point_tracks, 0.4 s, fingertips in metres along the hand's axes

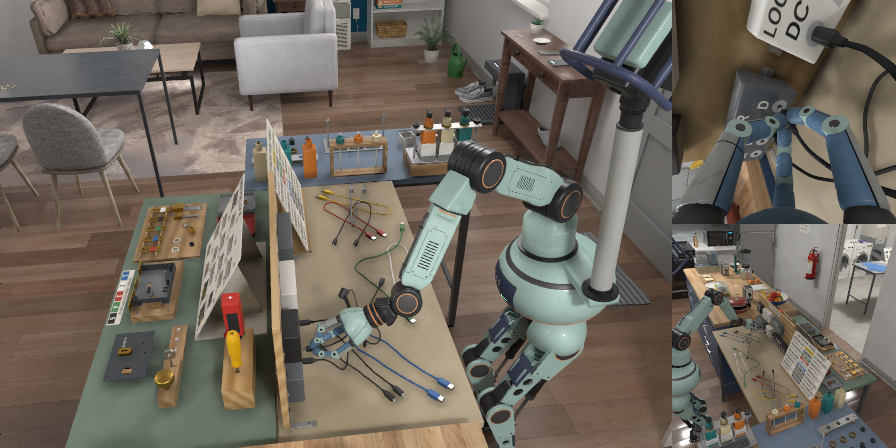R -50 297 1377, -86 48 16, 50 74 45, 4, tips 0 -5 144, 13 4 145, -10 6 145. Base. Camera 1965, -2 -82 -57
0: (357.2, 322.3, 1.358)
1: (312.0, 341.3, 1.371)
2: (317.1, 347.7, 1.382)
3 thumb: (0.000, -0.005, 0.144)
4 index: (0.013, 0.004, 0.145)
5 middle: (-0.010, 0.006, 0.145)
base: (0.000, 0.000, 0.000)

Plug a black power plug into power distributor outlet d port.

0: (355.4, 322.6, 1.357)
1: (310.6, 342.2, 1.371)
2: (314.8, 347.5, 1.380)
3 thumb: (0.000, 0.004, 0.140)
4 index: (-0.005, -0.001, 0.136)
5 middle: (0.005, -0.003, 0.135)
